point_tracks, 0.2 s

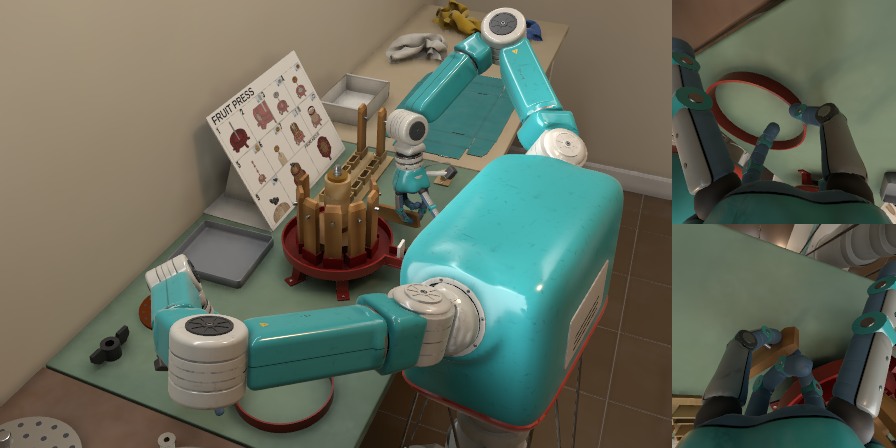R 173 -14 1584, 11 89 44, -81 34 -48, 10, tips 0 -13 123, 98 0 107, 0 10 123, 18 0 80. L -183 255 1229, 34 77 54, -94 27 21, 20, tips 0 17 123, 96 0 108, 0 -16 123, -93 0 111. Base. Camera 1760, 0 -81 -59
0: (408.9, 167.4, 1.530)
1: (417.5, 214.7, 1.591)
2: (407.4, 219.2, 1.576)
3: (0.000, -0.013, 0.123)
4: (0.098, 0.000, 0.107)
5: (0.000, 0.010, 0.123)
6: (0.018, 0.000, 0.080)
10: (199.2, 321.9, 1.164)
11: (219.4, 372.3, 1.233)
12: (240.2, 367.3, 1.225)
13: (0.000, 0.017, 0.123)
14: (0.096, 0.000, 0.108)
15: (0.000, -0.016, 0.123)
16: (-0.093, 0.000, 0.111)
base: (0.000, 0.000, 0.000)

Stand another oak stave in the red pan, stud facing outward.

0: (406.8, 157.0, 1.523)
1: (413.6, 205.4, 1.582)
2: (406.7, 208.4, 1.572)
3: (0.000, -0.008, 0.121)
4: (0.099, 0.000, 0.106)
5: (0.000, 0.008, 0.122)
10: (199.2, 322.0, 1.164)
11: (219.4, 372.3, 1.234)
12: (240.1, 367.3, 1.225)
14: (0.097, 0.000, 0.108)
15: (0.000, -0.017, 0.123)
16: (-0.097, 0.000, 0.108)
